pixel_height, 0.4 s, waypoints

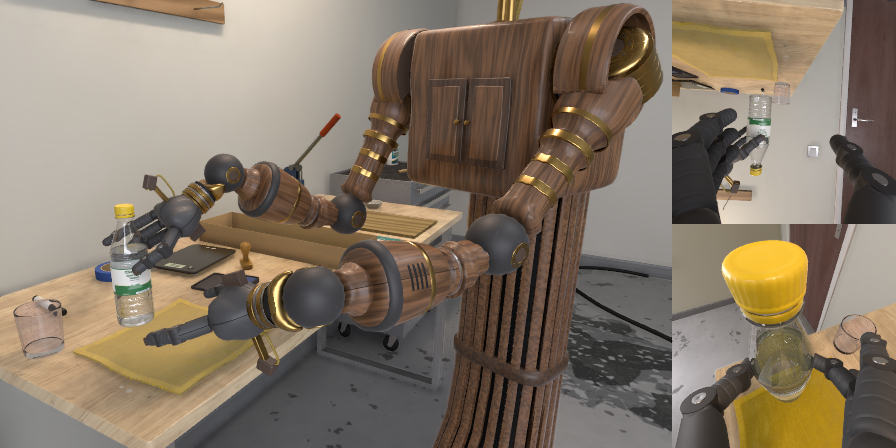R -357 289 809, -61 59 -53, -66 0 75, 54, tips 0 -37 145, 23 87 141, 0 34 146, -23 79 145. L -213 325 648, -81 37 45, -49 0 -87, 103, tips 0 61 145, 23 -59 147, 0 -59 147, -23 -59 147. Camera 499, 0 26 97, 100 -1 0

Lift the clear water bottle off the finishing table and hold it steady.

R142269222500481500485t500511498i500500500m500483496r500500500 L189320174500500500501t500500499i500500500m500500500r500500500
